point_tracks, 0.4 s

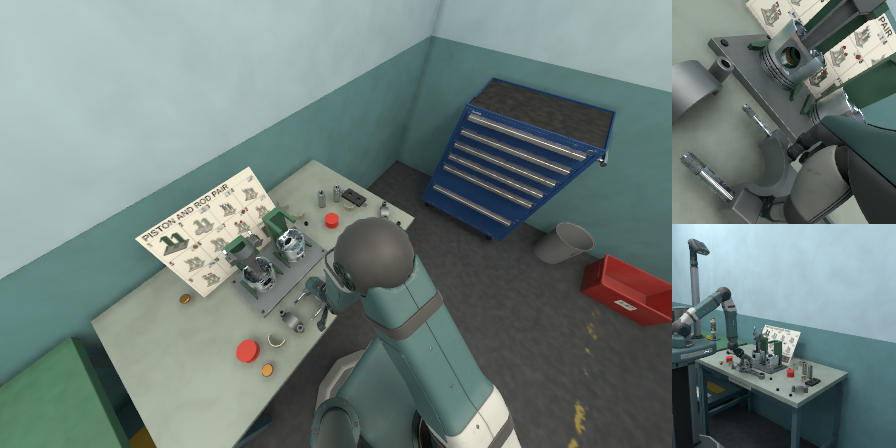R -61 250 818, 10 47 88, -75 -55 38, 25, tips 15 19 124, 16 75 125, 6 45 63. Base. Head 40 55. Camera 841, 0 -57 -82
0: (312.1, 283.9, 0.713)
1: (323.0, 295.6, 0.810)
2: (314.0, 287.3, 0.827)
3: (0.015, 0.019, 0.124)
4: (0.016, 0.075, 0.125)
5: (0.006, 0.045, 0.063)
base: (0.000, 0.000, 0.000)
head: (0.699, 0.961)

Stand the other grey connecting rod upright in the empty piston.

0: (315.4, 262.0, 0.708)
1: (317.7, 280.3, 0.798)
2: (314.0, 273.2, 0.813)
3: (0.020, 0.063, 0.106)
4: (0.022, 0.031, 0.106)
